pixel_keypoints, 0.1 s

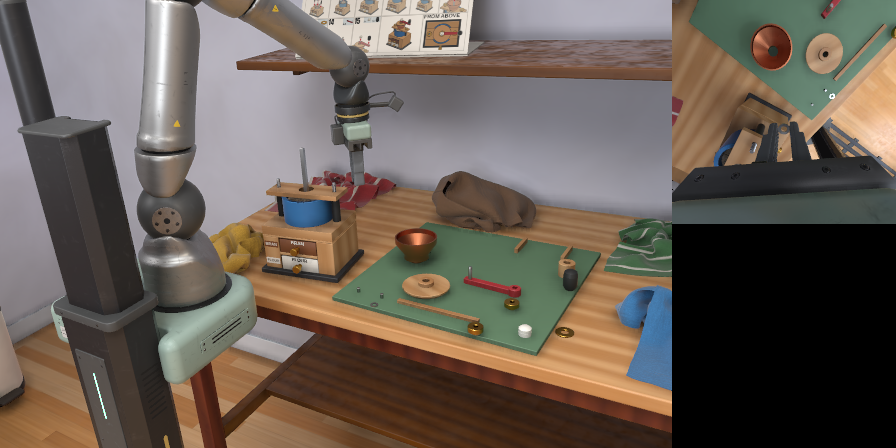R 45 -95 1302, 9 92 39, 17 37 -91, 15. Base. Camera 649, -8 -92 -39

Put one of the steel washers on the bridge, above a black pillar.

R498339524502421521505426526 B500500500
